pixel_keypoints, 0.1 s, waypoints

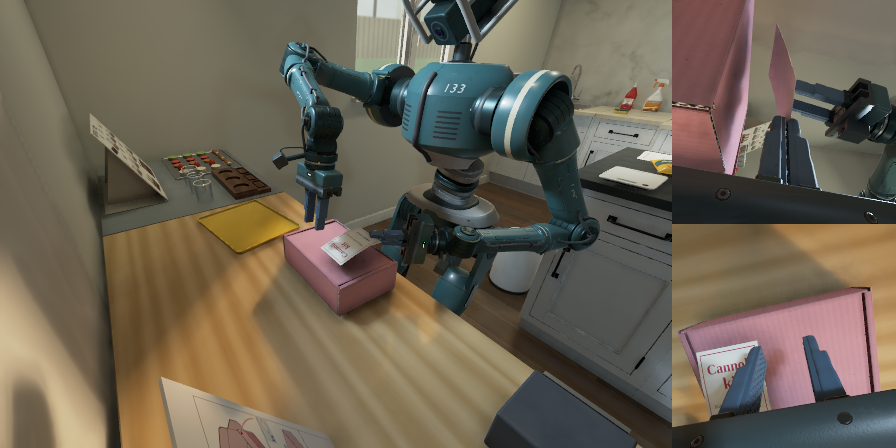R -48 -8 677, -12 91 39, -57 -39 72, 35. L 88 29 690, -99 -6 -8, 9 -88 -46, 0. Base. Camera 481, 1 -87 -49

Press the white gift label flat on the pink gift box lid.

R482414501484501500471487500 L566507565518499568517507563
